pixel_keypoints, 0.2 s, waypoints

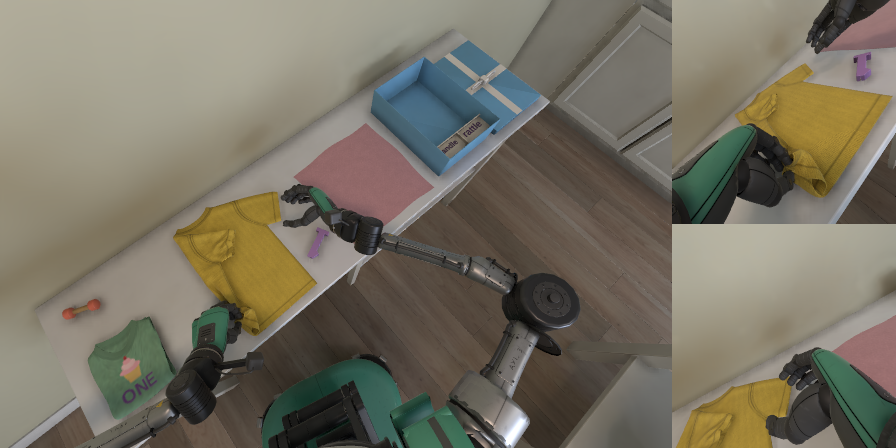R -118 -34 736, -87 23 43, -8 -94 33, 50, tips 15 14 124, 21 79 125, 4 79 125, -12 79 122, -28 81 109. L -228 225 696, 10 27 96, 31 91 -28, 6, tips 16 -40 122, 21 -60 124, 4 -62 124, -12 -59 122, -27 -61 109. Base. Camera 759, 1 -34 -94

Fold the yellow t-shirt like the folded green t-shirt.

R493458500451496502451460498t500500500i500499500m500500500r500500500l500500500 L375649499402651501399638498t500498499i500502499m500501500r500501500l500501500 B500500500
